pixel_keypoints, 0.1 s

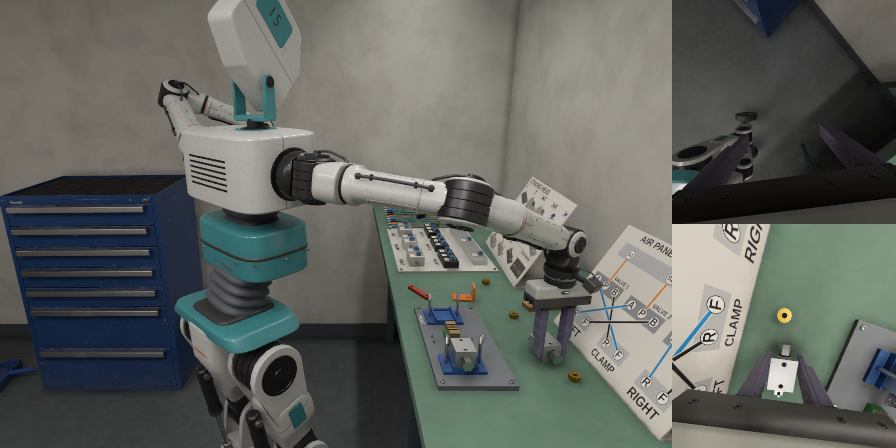R 478 282 1026, 1 96 29, -99 5 -14, 44. L -238 -80 1626, 1 96 29, 60 -24 76, 128. Base. Camera 602, -2 -96 -29

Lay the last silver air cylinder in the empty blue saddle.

R717600497720672497700676497 B500500500
